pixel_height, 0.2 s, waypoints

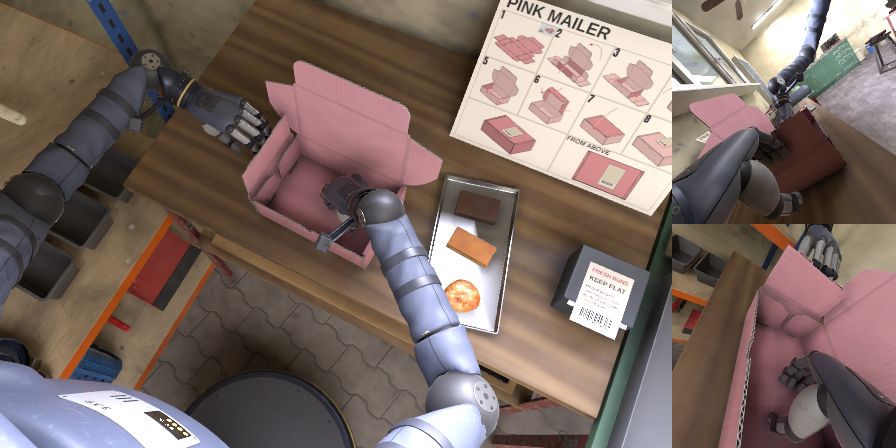R -45 964 407, 0 100 0, -56 0 83, 42, tips 15 18 124, 21 75 125, 4 75 125, -13 76 122, -27 77 109. L -224 880 515, 41 89 -21, -79 46 40, 52, tips 15 -13 124, 21 -80 125, 4 -80 126, -13 -81 121, -27 -83 109. Base. Camera 981, -5 93 37, 100 6 0

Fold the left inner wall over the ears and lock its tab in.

R342217004500500500485t500507499i499497500m500498500r500499500 L261155095498501496499t500500500m499499499r500499500l500500500 B500500500
